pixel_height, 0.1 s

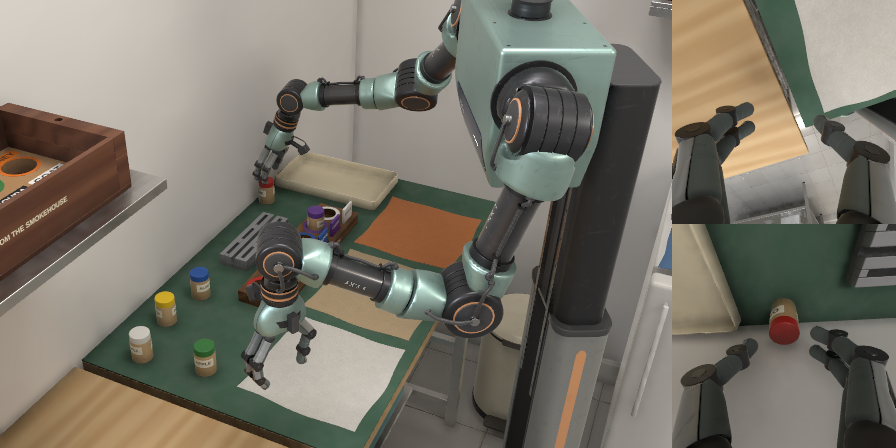R -156 1011 1836, -30 95 13, -42 0 -91, 58, tips 0 -38 146, 12 37 147, -12 37 147. L -75 927 1006, 0 100 0, 77 0 63, 66, tips 0 42 146, 12 -41 146, -12 -41 146. Base. Camera 1106, 1 54 84, 100 -2 0

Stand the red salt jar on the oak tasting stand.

R267174082500500500501t500500500i500500500m500500500 L280366179500500500501t500501500i500500500m500500500
